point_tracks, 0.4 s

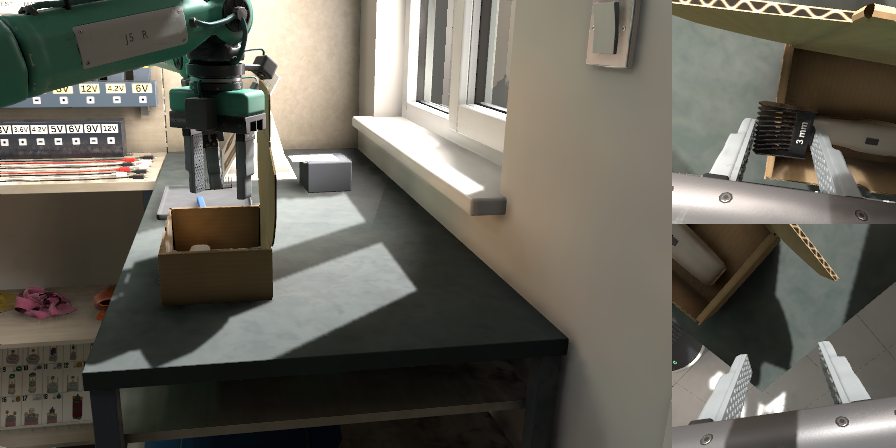R -147 -49 843, -1 96 29, 91 13 -39, 60. L -210 -80 1160, 6 95 30, 16 29 -94, 50. Base. Camera 394, 1 -96 -29
0: (215.5, 88.7, 0.807)
1: (193.0, 181.3, 0.858)
2: (246.4, 188.3, 0.827)
10: (206.4, 108.1, 1.124)
11: (214.5, 181.7, 1.127)
12: (215.0, 172.6, 1.193)
base: (0.000, 0.000, 0.000)

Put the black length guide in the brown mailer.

0: (215.3, 88.8, 0.807)
1: (192.8, 181.4, 0.858)
2: (246.2, 188.5, 0.826)
10: (219.3, 148.3, 1.095)
11: (228.9, 223.3, 1.099)
12: (228.1, 212.4, 1.163)
